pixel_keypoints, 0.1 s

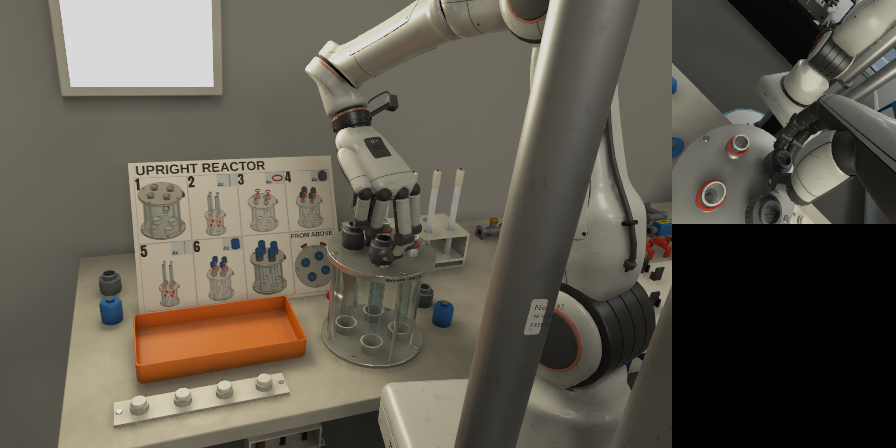R 78 31 927, -6 90 43, 56 39 -73, 32, tips 20 40 176, 34 94 178, 8 93 177, -14 58 81, -31 59 73. Base. Camera 642, 7 -90 -42

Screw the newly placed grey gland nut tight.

R554428503543520499548535505t506531490i498486496m500487495r500502498l500501499 B500500500
